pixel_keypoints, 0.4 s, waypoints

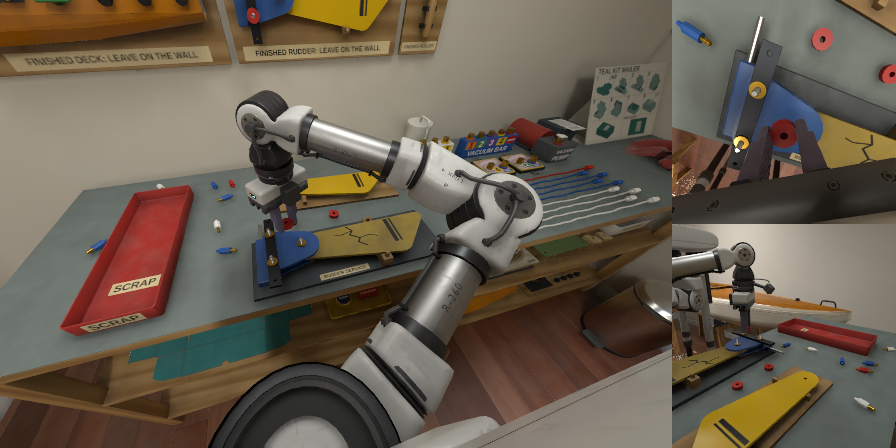R -111 -4 510, 0 71 70, 64 -54 55, 27. Base. Camera 474, 0 -71 -71

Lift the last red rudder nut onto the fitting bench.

R463396650464461649472459608 B500500500
